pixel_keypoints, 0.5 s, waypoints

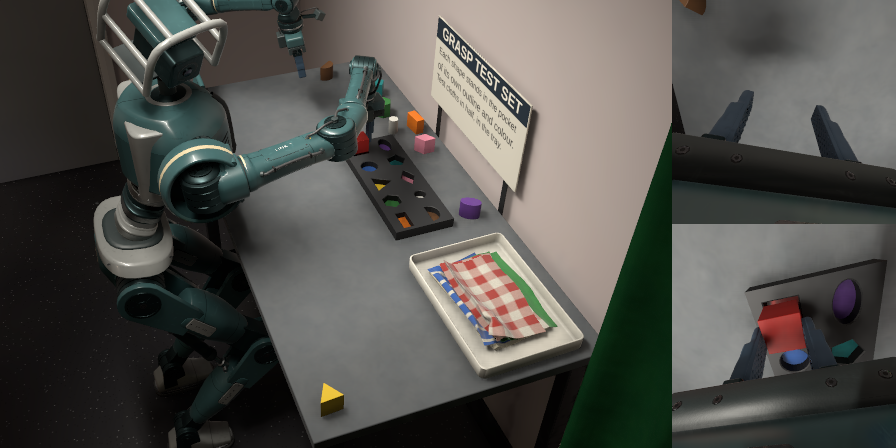R 63 -227 2057, -3 76 65, 93 -21 29, 39. L -101 -446 2190, 15 71 69, 17 67 -72, 66. Base. Camera 1247, 0 -75 -66

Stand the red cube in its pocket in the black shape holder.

R525318504519377506526374501 B500500500
